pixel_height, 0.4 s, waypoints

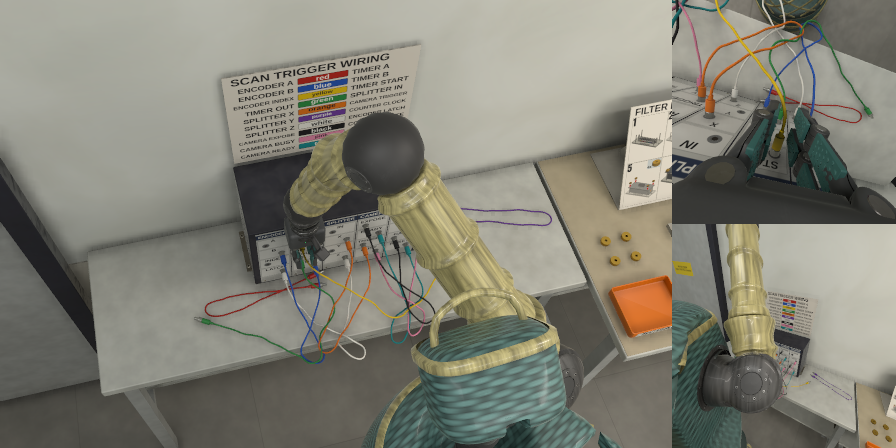R -25 1522 779, -1 100 1, -96 -1 -26, 21. Base. Camera 1729, 3 87 49, 100 -3 0

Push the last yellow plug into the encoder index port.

R308254236500500500500 B500500500
